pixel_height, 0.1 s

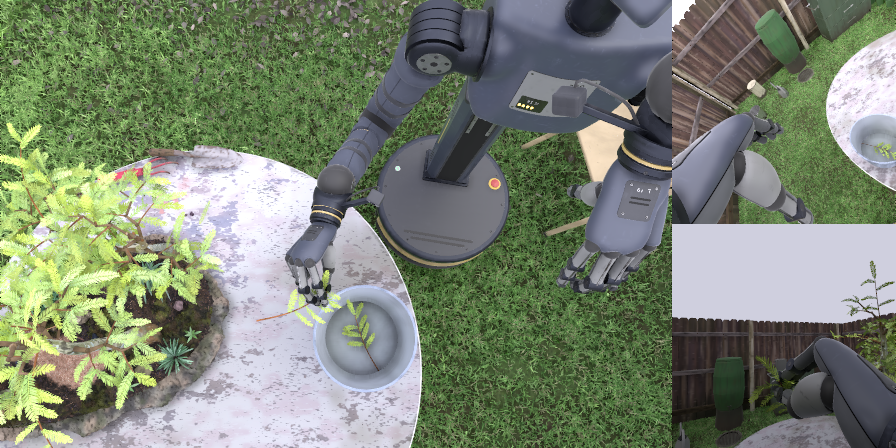R -35 907 70, 12 41 -90, -60 -69 -40, 0, tips 14 43 123, 23 49 125, 6 51 125, -10 43 56, -22 42 50. L 291 613 126, 0 100 0, 17 0 99, 96, tips 15 12 123, 21 -106 124, 4 -106 125, -13 -107 122, -28 -104 102. Camera 1429, -1 97 22, 100 1 0

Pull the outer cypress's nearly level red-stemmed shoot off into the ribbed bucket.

R334309493512492491500t508527486i495483491m498482488r500500500l500500500 L571235816
